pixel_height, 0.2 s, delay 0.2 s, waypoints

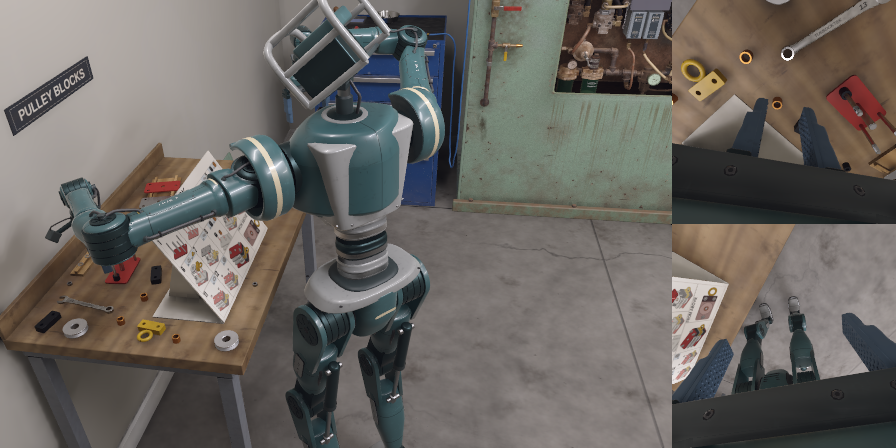R -105 692 1606, 0 100 0, 82 0 57, 110. L -604 894 1190, 6 100 4, -44 -1 90, 33. Base. Camera 1042, -2 56 83, 100 4 0

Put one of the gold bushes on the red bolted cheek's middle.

R307112350500500500500 L111297087496505505500 B500500500
